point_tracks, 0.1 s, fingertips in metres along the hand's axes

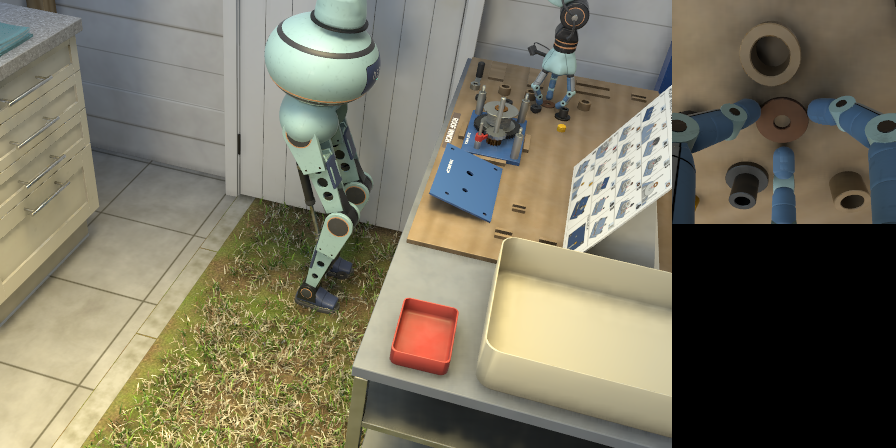R 596 -347 2044, -8 80 59, 96 -9 26, 41, tips 0 -28 147, 25 14 147, -25 14 147. Base. Camera 1755, 8 -80 -59
0: (560.1, 58.5, 1.973)
1: (538.9, 99.2, 2.036)
2: (558.4, 98.2, 2.052)
3 thumb: (0.000, -0.028, 0.147)
4 index: (0.025, 0.014, 0.147)
5 middle: (-0.025, 0.014, 0.147)
base: (0.000, 0.000, 0.000)

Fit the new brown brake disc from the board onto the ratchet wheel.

0: (559.7, 59.0, 1.974)
1: (538.6, 99.7, 2.037)
2: (558.2, 98.6, 2.053)
4 index: (0.026, 0.015, 0.147)
5 middle: (-0.025, 0.015, 0.147)
